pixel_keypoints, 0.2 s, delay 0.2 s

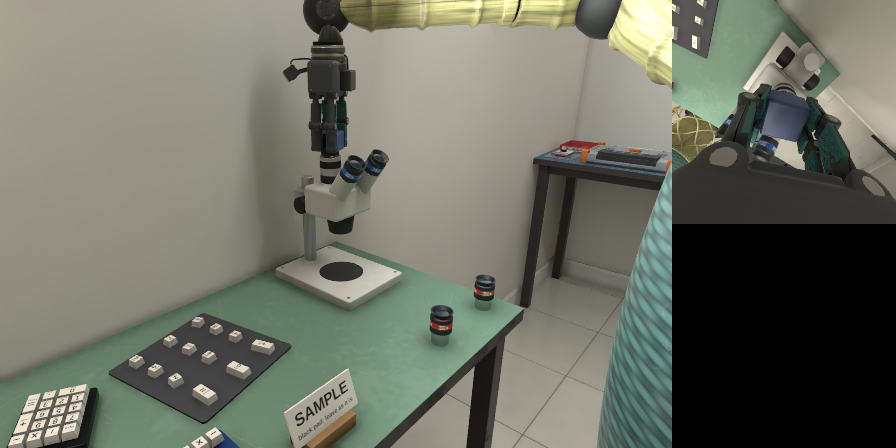R -13 -165 905, 1 93 36, 34 -34 88, 43. Camera 465, -2 -94 -35

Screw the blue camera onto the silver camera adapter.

R492272497488373505498366491
